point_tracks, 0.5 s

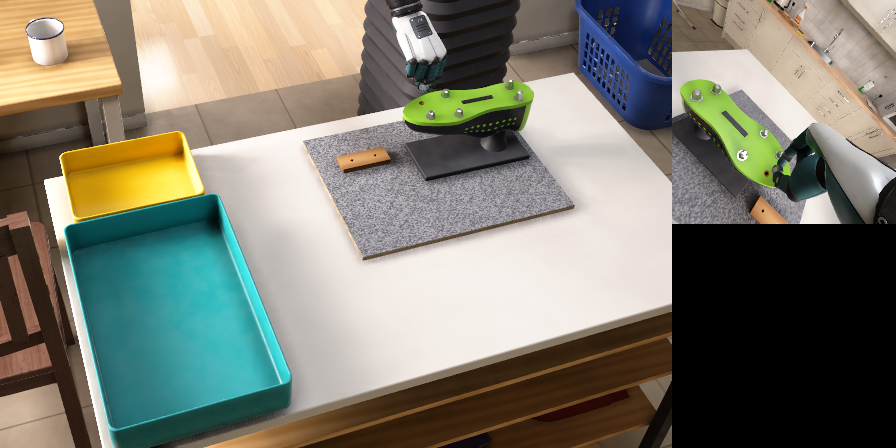R 164 -264 1754, -4 70 71, 53 62 -58, 1, tips 15 34 124, 16 56 125, 6 45 64, -10 42 56, -22 42 51. Base. Camera 2097, 4 -70 -71
0: (430.1, 27.9, 1.668)
1: (419.4, 79.3, 1.760)
2: (426.0, 85.3, 1.747)
3: (0.015, 0.034, 0.124)
4: (0.016, 0.056, 0.125)
5: (0.006, 0.045, 0.064)
6: (-0.010, 0.042, 0.056)
7: (-0.022, 0.042, 0.051)
base: (0.000, 0.000, 0.000)

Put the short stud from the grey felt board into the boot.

0: (429.8, 30.4, 1.672)
1: (419.4, 81.7, 1.763)
2: (425.7, 87.4, 1.752)
3: (0.016, 0.044, 0.121)
4: (0.018, 0.048, 0.122)
6: (-0.011, 0.043, 0.056)
7: (-0.021, 0.042, 0.051)
